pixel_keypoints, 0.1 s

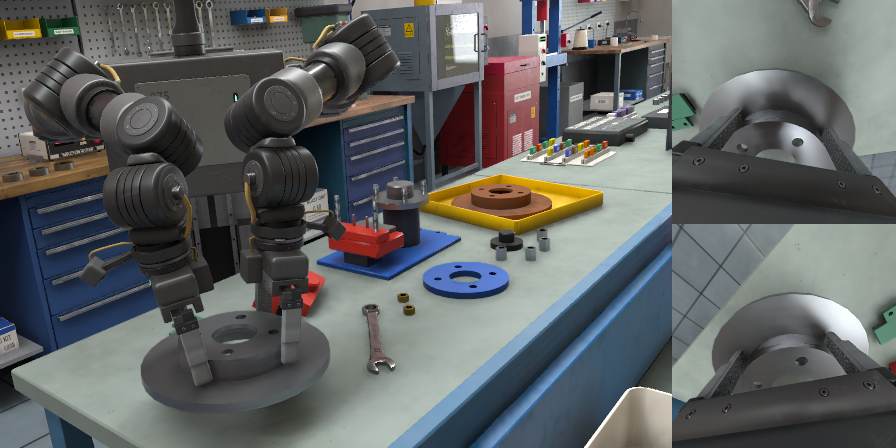R -179 160 835, 18 92 34, -36 -26 90, 110. L -78 143 870, -4 97 25, 36 25 -90, 110. Base. Camera 459, -7 -96 -29

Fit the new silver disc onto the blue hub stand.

R343536516380693519363634513 L437508506443669503419615500 B500500500
